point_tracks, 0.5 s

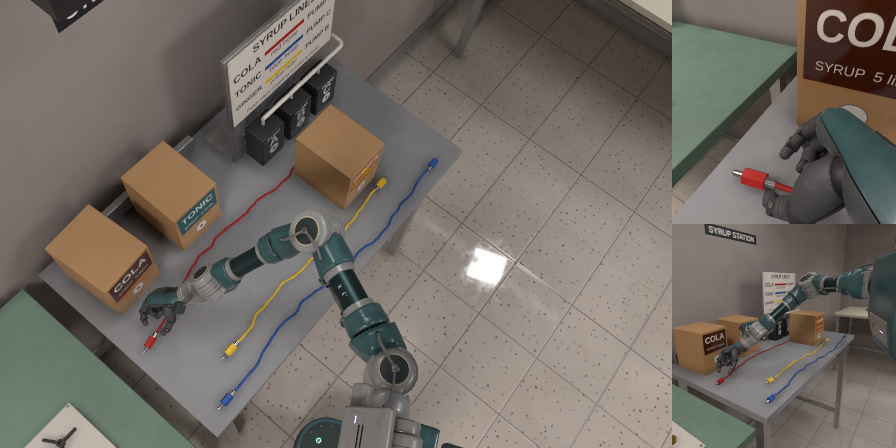R -464 262 1620, -32 82 47, -89 -43 14, 23, tips 15 20 124, 15 73 125, 6 43 74, -10 40 66, -21 39 60. Base. Camera 1665, 9 -40 -91
0: (162.7, 289.2, 1.563)
1: (161.0, 329.1, 1.617)
2: (146.6, 321.6, 1.623)
3: (0.015, 0.020, 0.124)
4: (0.015, 0.073, 0.125)
5: (0.006, 0.043, 0.074)
6: (-0.010, 0.040, 0.066)
7: (-0.021, 0.039, 0.060)
base: (0.000, 0.000, 0.000)

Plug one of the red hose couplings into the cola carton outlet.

0: (160.7, 300.3, 1.582)
1: (157.2, 338.4, 1.637)
2: (146.4, 332.7, 1.642)
3: (0.015, 0.025, 0.124)
4: (0.015, 0.068, 0.125)
7: (-0.021, 0.039, 0.059)
